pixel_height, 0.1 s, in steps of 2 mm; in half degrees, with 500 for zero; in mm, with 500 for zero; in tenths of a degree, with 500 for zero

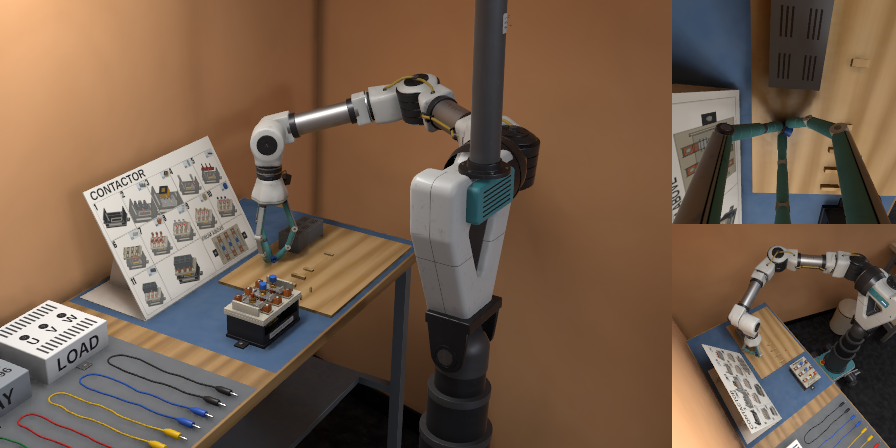R -133 1045 2061, 2 100 -3, 56 -4 -82, 10, tips 0 -9 197, 11 3 199, -13 4 199. Base. Camera 1886, 1 42 91, 100 -2 0

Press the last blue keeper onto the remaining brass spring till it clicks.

R271253423506500504490t500500500i491499497m509498497 B500500500
